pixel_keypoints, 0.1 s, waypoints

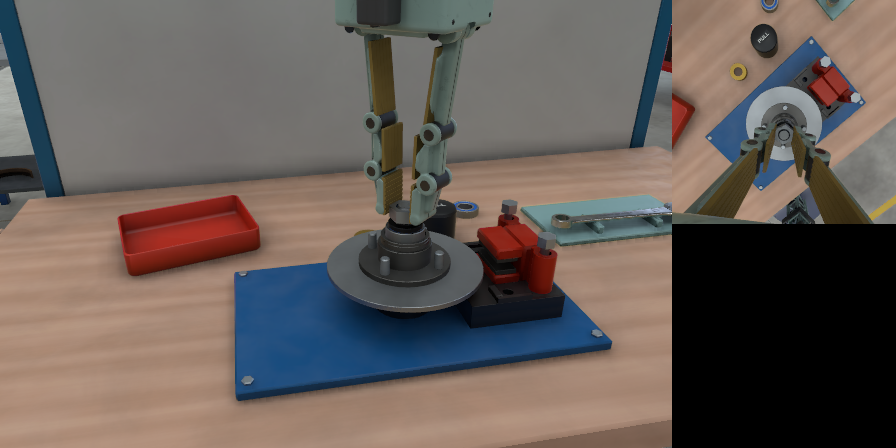R 72 -32 570, 2 90 44, 76 27 -59, 28. Camera 372, -3 -90 -44

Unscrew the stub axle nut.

R574277501546443508595464493
